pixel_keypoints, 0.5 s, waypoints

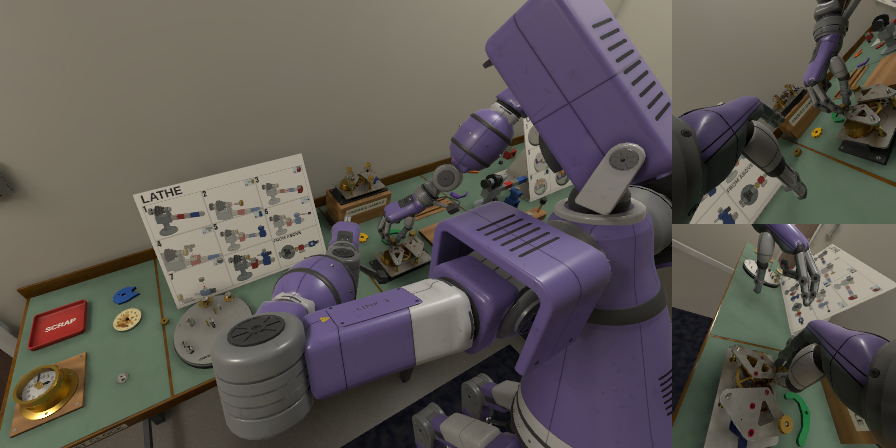R 162 41 910, -7 77 64, -100 -2 -9, 9, tips 16 35 124, 24 58 126, 6 61 125, -10 43 56. L 31 61 822, -2 36 93, -10 93 -36, 96, tips 15 12 123, 24 -105 124, 6 -106 125, -10 -40 66. Base. Camera 713, 0 -74 -67

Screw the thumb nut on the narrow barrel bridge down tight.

R565469500563520501549520500t501496500i500506499m501506500r500499501 L514510500509567500513502500t500500500i500500500m499500500r500500500 B499500500
